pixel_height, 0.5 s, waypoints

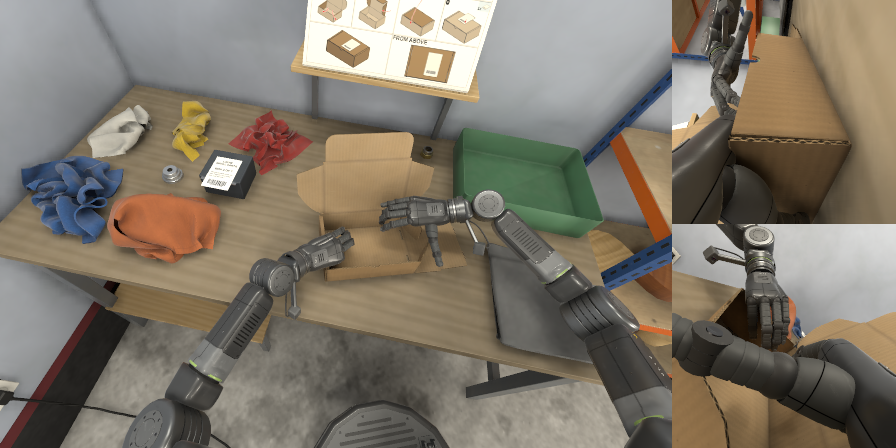R 201 671 440, -50 85 17, -87 -49 -12, 71, tips 123 3 32, 22 87 126, 3 90 125, -13 87 121, -32 104 102. L 33 704 402, 12 65 75, -96 26 -7, 32, tips 14 -11 125, 20 -35 108, 4 -81 125, -12 -82 121, -27 -84 109. Base. Camera 734, 5 83 55, 100 -6 0

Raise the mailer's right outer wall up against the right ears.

R395228062500499500501t500498499i500500500m500500500r500500500l499500500 L331248011503501500496t501497500i500503498m500500500r500500500 B501500500
